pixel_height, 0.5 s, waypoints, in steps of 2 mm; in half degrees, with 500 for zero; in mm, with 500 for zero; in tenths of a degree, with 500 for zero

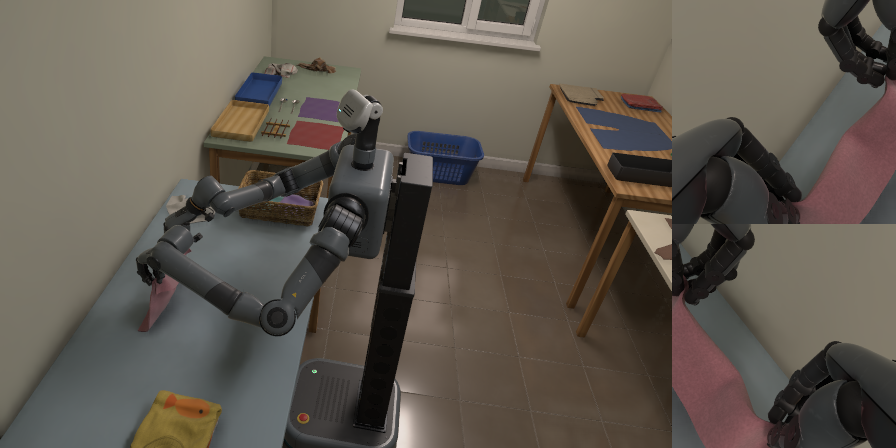R -413 1105 1408, -1 100 1, -97 -1 -23, 0, tips 16 39 124, 24 55 124, 6 54 126, -13 48 121. L -437 1101 1240, -2 100 1, 88 2 -48, 0, tips 15 -37 124, 24 -52 125, 6 -56 125, -13 -48 121. Base. Camera 2098, 5 57 82, 100 -9 0

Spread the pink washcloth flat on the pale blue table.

R200259474497500480500t504531486i498485494m500486493r499501500 L181292476497501480499t506467485i498519492m500509496r500501501 B500500500
